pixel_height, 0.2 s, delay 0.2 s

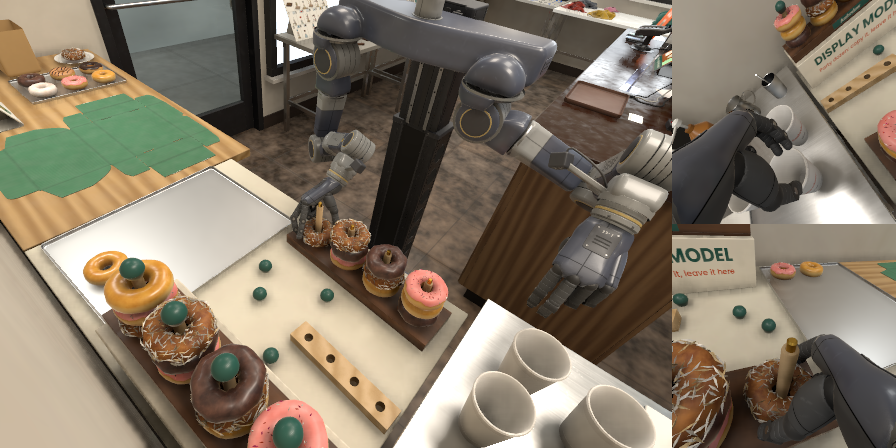R 13 640 652, 10 87 -49, -98 1 -20, 81, tips 15 -1 125, 23 96 127, 6 94 126, -10 42 57, -22 41 52. L 372 431 332, 0 100 0, 65 0 76, 39, tips 15 -20 125, 24 -74 125, 6 -74 125, -10 -40 66, -21 -39 59. Base. Camera 689, 6 68 73, 100 -9 0

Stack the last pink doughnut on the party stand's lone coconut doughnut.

R317224071500500500515t500489498i500507498m500512499r500498506l501497503 L544293258500500500501t500500500i500500500m500500500r500500500l500500499 B500500500
